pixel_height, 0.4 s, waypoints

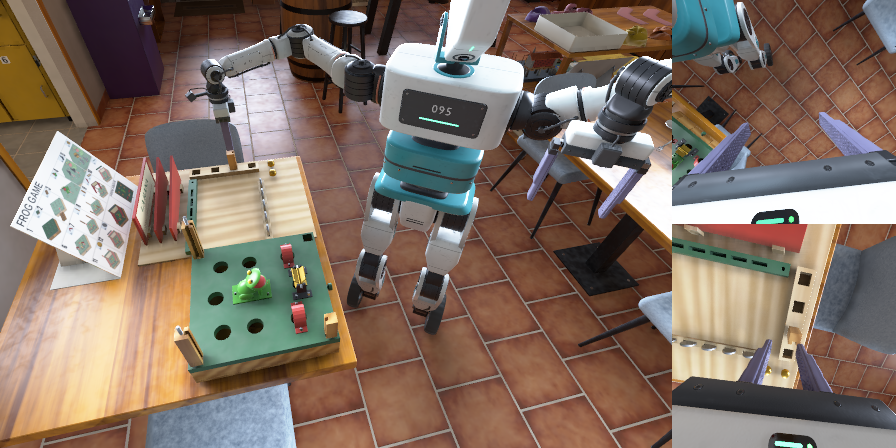R -367 782 1131, 1 100 0, -28 0 96, 45. L 493 520 564, 0 100 0, 93 0 -36, 128. Base. Camera 939, 2 73 69, 100 -2 0

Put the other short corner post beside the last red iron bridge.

R227146123501505500500 L567201419 B500500500
